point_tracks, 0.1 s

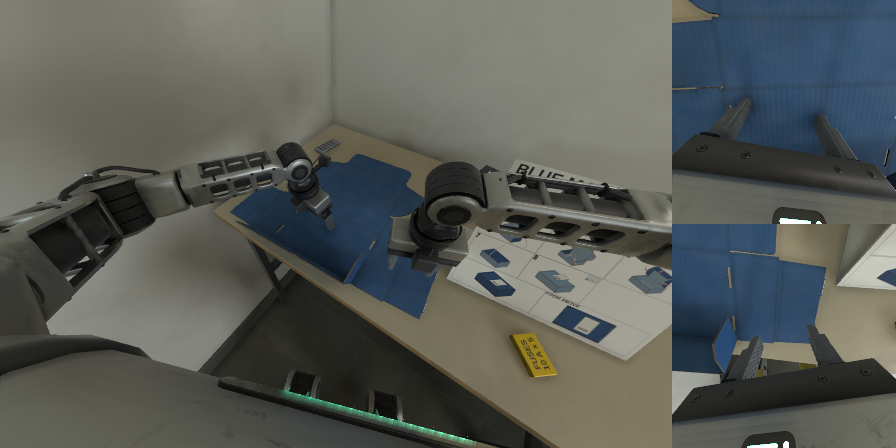R 146 83 441, 3 57 82, 97 17 -15, 62. L -49 -24 627, 17 47 86, 69 57 -45, 89. Base. Head 12 52. Camera 1293, 0 -62 -78
0: (428.4, 232.8, 0.342)
1: (388.3, 261.0, 0.447)
2: (431.0, 269.4, 0.434)
10: (305.4, 188.5, 0.523)
11: (330.9, 225.8, 0.602)
12: (305.4, 204.3, 0.651)
base: (0.000, 0.000, 0.000)
head: (0.205, 0.901)

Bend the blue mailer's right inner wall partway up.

0: (441.5, 236.3, 0.356)
1: (397.1, 260.7, 0.462)
2: (438.7, 275.3, 0.445)
10: (306.3, 192.8, 0.531)
11: (331.0, 229.3, 0.610)
12: (305.8, 207.8, 0.659)
head: (0.206, 0.898)
